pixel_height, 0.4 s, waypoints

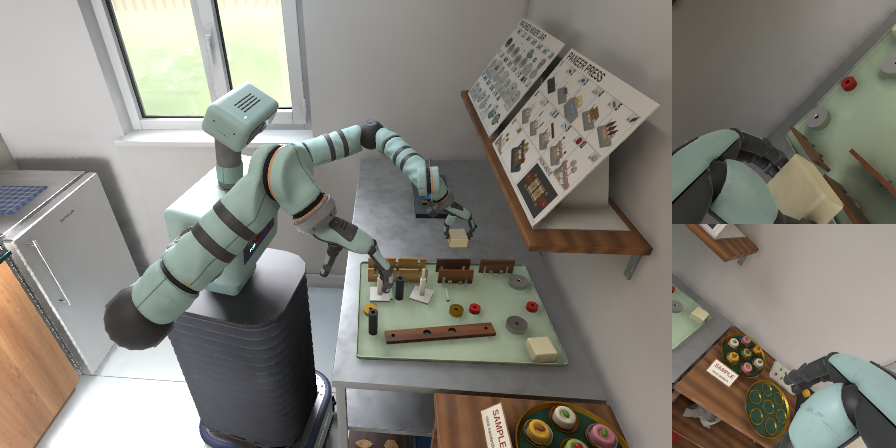R 12 438 486, 0 100 0, 96 0 -29, 81, tips 13 -10 103, 18 89 104, 3 90 105. L 327 738 988, 0 100 0, -100 0 3, 47, tips 13 -10 105, 20 -69 105, 6 -70 106. Base. Camera 874, -2 57 82, 100 4 0

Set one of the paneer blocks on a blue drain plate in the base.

R354276436 L448200162500503500485t500495500i500502500m500502500 B500500500
